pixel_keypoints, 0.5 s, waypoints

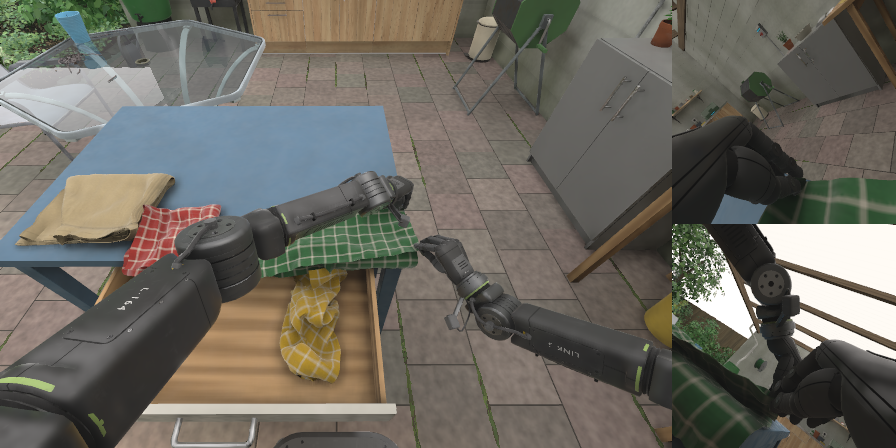R 190 53 661, -47 -24 85, -27 -88 -40, 0, tips 13 38 105, 18 44 106, 4 38 105, -10 39 103, -23 40 92. L 164 -48 737, 19 43 88, -61 76 -24, 0, tips 12 -33 105, 21 -40 105, 3 -41 106, -10 -39 102, -23 -40 92. Base. Head 0 50. Camera 1363, 0 -64 -77

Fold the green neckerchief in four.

R629578476584552480582541480t502517493i498488495m500496498r500500500l500500500 L567434483562483481566475483t501483493i495509496m501506497r500500500l500500500 E499500
